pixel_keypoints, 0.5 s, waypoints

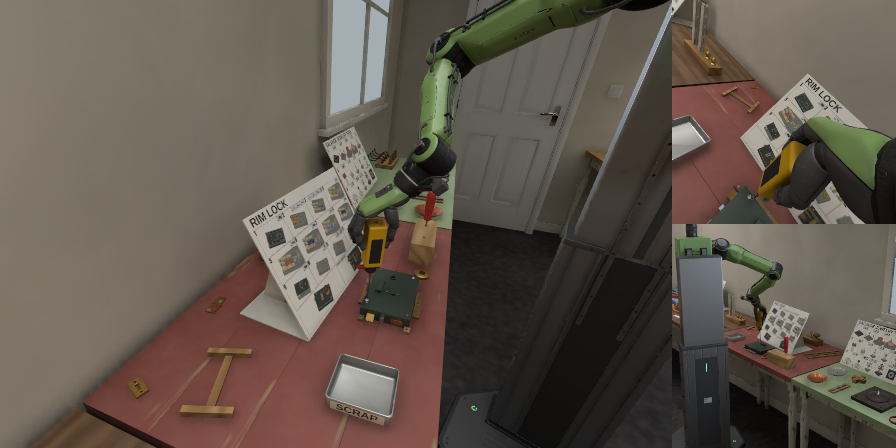R 83 44 698, -3 90 44, -100 -4 1, 36, tips 8 20 124, 21 69 125, 4 73 125, -13 67 122. Base. Camera 550, 3 -89 -45

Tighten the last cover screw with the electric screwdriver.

R540454505545530504527529504t506534489i499481494m500486495r501499500 B500500500
